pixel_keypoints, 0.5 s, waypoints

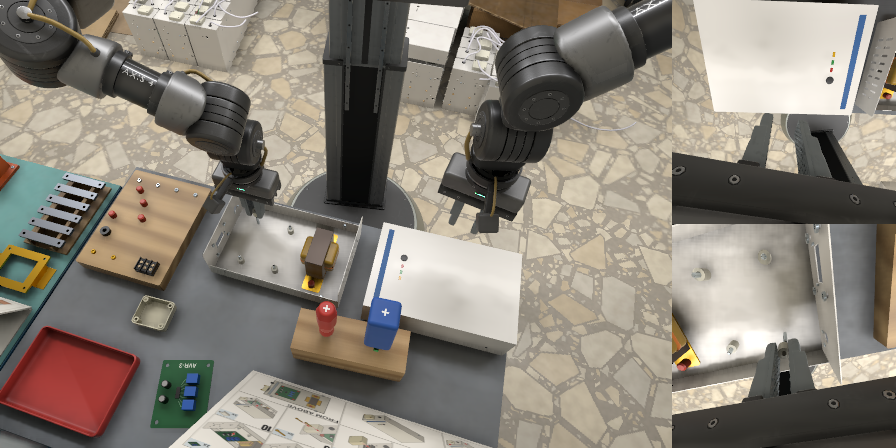R -161 -28 873, -1 50 86, -96 -25 14, 12. L 207 -5 701, 0 50 86, -89 -39 22, 26. Base. Camera 794, 0 -51 -86

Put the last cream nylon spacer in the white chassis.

R409426507423481507415477505 L650426500614486500641502500 B500500500
